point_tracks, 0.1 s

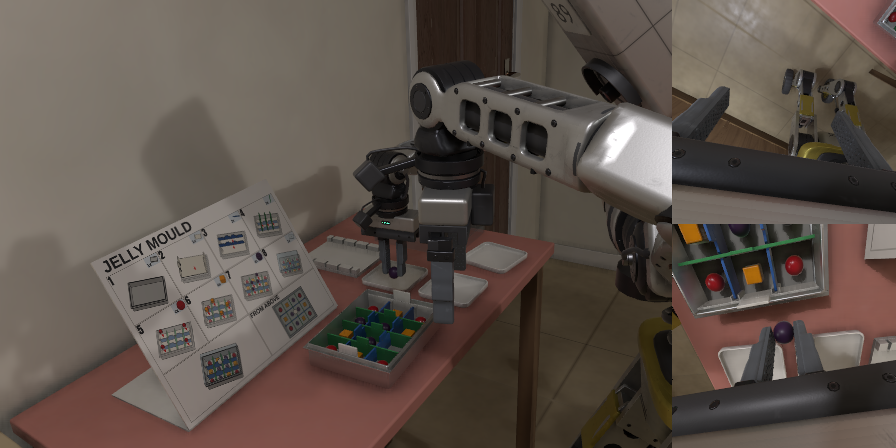R 114 87 1216, 8 92 38, -87 -12 48, 21. L 127 66 682, 8 92 38, 29 -39 88, 110. Base. Camera 647, -8 -92 -38
0: (390.0, 210.6, 1.170)
1: (402.6, 268.6, 1.206)
2: (383.5, 265.3, 1.226)
10: (448.3, 180.1, 0.637)
11: (456.5, 257.1, 0.739)
12: (442.1, 313.1, 0.625)
base: (0.000, 0.000, 0.000)

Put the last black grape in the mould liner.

0: (390.0, 220.5, 1.122)
1: (402.8, 280.8, 1.157)
2: (383.8, 277.3, 1.177)
10: (448.2, 180.0, 0.636)
11: (456.4, 257.0, 0.739)
12: (442.0, 313.0, 0.625)
